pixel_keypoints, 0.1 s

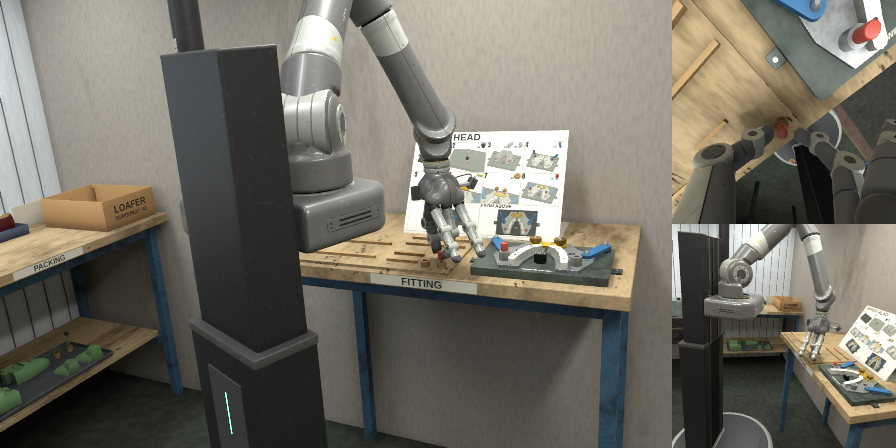R 245 53 1429, 10 97 24, 32 19 -93, 26, tips 0 -26 176, 30 124 157, 0 24 178, -30 125 157. Base. Camera 523, -9 -96 -27

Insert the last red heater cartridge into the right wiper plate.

R601462501600534499607540504t500501500i500500500m500500500r500500500 B500500500
